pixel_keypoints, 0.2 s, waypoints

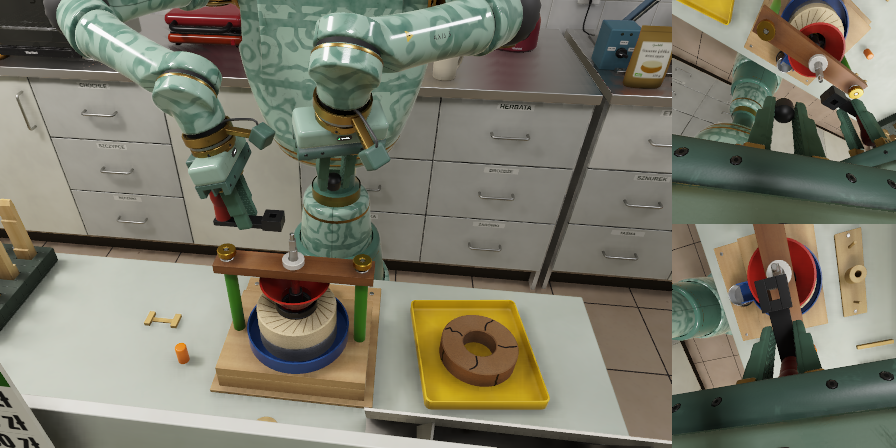R -137 -13 787, 26 78 57, -13 61 -78, 21. L -3 -62 723, -8 57 82, -97 14 -19, 20. Base. Camera 790, 0 -79 -62

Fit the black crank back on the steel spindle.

R381382493414479482410491503 L503338501489434504504430498 B500500500
